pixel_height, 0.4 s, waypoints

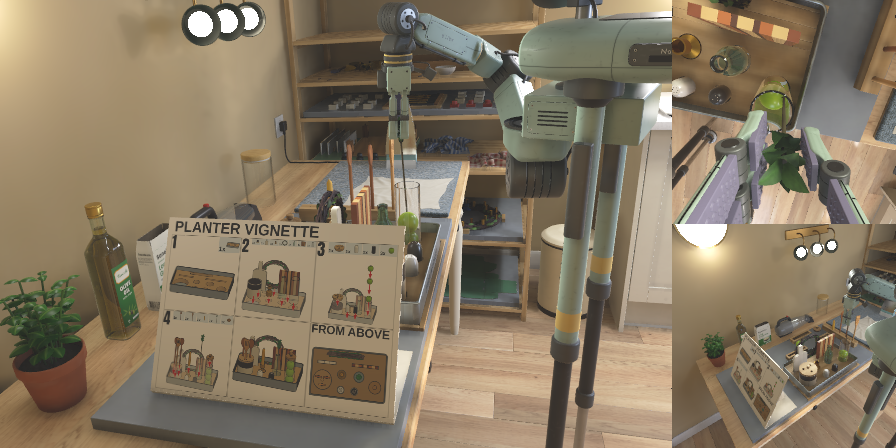R 126 291 1315, -2 100 3, 4 -3 100, 25. Base. Camera 625, -3 37 93, 100 7 0

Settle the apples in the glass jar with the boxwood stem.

R397128337499500500488 B500500500
